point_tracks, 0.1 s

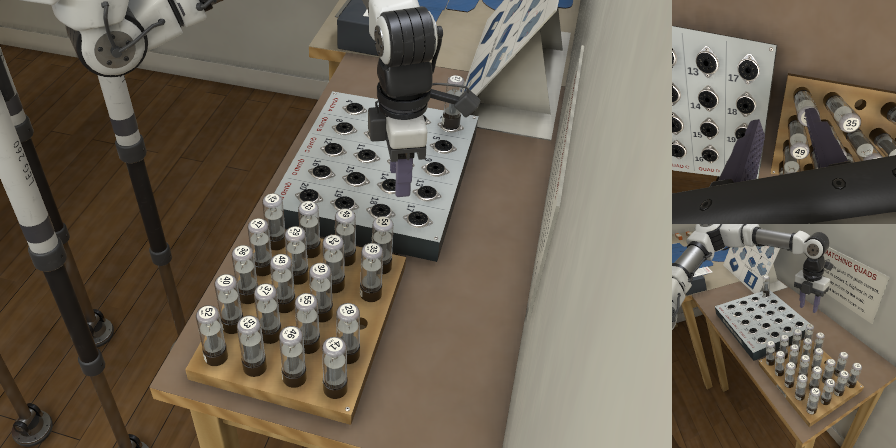R 92 -68 1059, 3 72 69, 9 69 -72, 42. Base. Camera 861, -1 -72 -69
0: (402.1, 105.9, 0.975)
1: (396.1, 161.6, 1.081)
2: (402.5, 189.7, 1.036)
base: (0.000, 0.000, 0.000)

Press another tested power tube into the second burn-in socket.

0: (386.7, 134.2, 0.940)
1: (380.5, 189.6, 1.046)
2: (389.7, 219.4, 1.001)
